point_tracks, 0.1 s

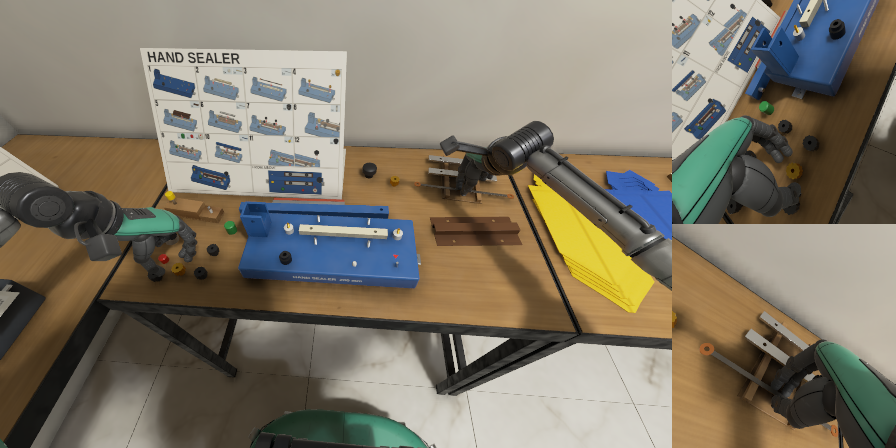R 298 -84 661, 1 62 79, 20 -77 60, 3, tips 15 38 124, 24 56 125, 6 56 126, -10 41 63, -21 39 57. L -301 70 523, -11 74 67, -58 50 -64, 33, tips 15 -23 124, 23 -71 125, 6 -71 125, -10 -40 66, -22 -39 59. Base. Head 4 43. Camera 494, -1 -62 -79
0: (483.8, 143.7, 0.566)
1: (463.6, 190.3, 0.654)
2: (462.9, 183.3, 0.668)
3: (0.015, 0.038, 0.124)
4: (0.024, 0.056, 0.125)
5: (0.006, 0.056, 0.126)
6: (-0.010, 0.041, 0.063)
7: (-0.021, 0.039, 0.057)
10: (150.0, 211.0, 0.443)
11: (157.2, 269.6, 0.506)
12: (184.7, 252.8, 0.540)
13: (0.015, -0.023, 0.124)
14: (0.023, -0.071, 0.125)
15: (0.006, -0.071, 0.125)
16: (-0.010, -0.040, 0.066)
17: (-0.022, -0.039, 0.059)
base: (0.000, 0.000, 0.000)
head: (0.077, 0.746)

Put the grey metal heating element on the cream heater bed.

0: (484.1, 142.9, 0.565)
1: (463.7, 189.2, 0.653)
2: (463.1, 183.2, 0.665)
3: (0.015, 0.041, 0.123)
4: (0.024, 0.054, 0.125)
5: (0.006, 0.055, 0.125)
10: (150.0, 211.0, 0.443)
11: (157.1, 269.6, 0.506)
12: (184.7, 252.7, 0.540)
15: (0.006, -0.072, 0.125)
